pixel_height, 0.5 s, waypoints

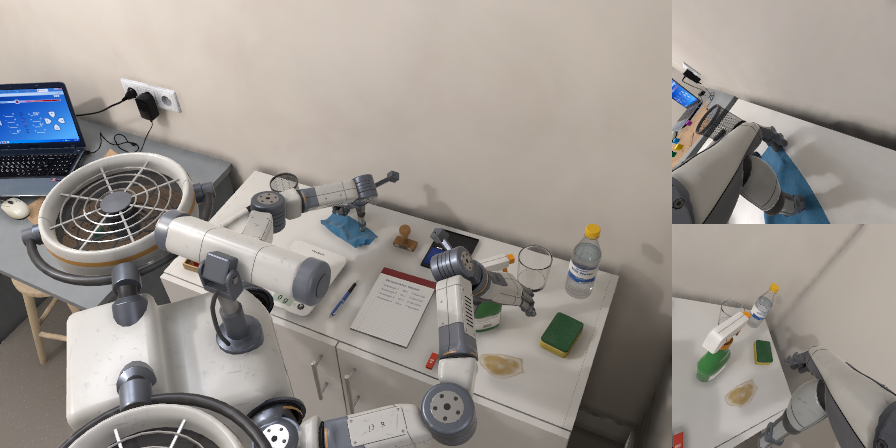R 214 1070 807, 0 100 0, 96 0 29, 96, tips 15 -12 123, 21 106 124, 4 106 125, -13 107 122, -28 104 102. L -78 1285 1321, 0 100 0, 52 0 -86, 74, tips 15 -2 124, 24 -91 126, 6 -91 126, -9 -40 66, -21 -39 59. Camera 1303, -7 70 71, 100 10 0

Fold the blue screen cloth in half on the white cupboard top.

R494310232 L353220009500500500507t500504500i500497500m501495499r500500500l500500500
